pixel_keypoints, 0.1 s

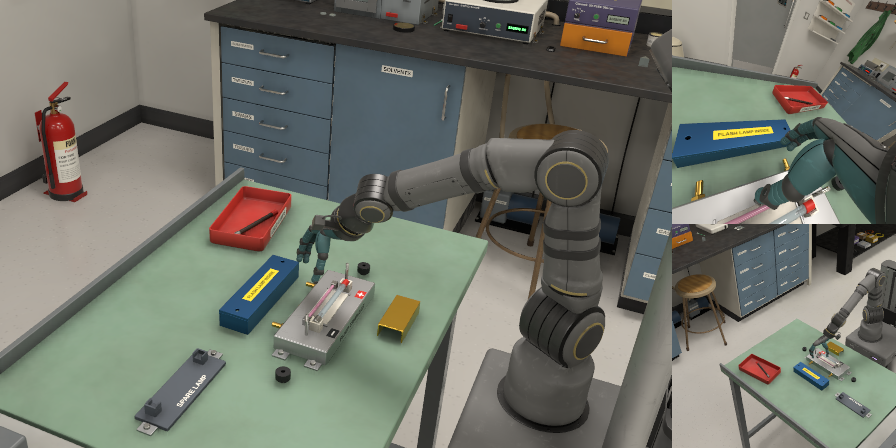R -48 77 1356, -34 88 32, -34 -43 84, 63, tips 13 1 104, 18 77 105, 4 77 105. Base. Camera 842, 5 -86 -50

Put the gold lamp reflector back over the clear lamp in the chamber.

R514471515504577504472546495t500500500i500500500m500500500 B500500500
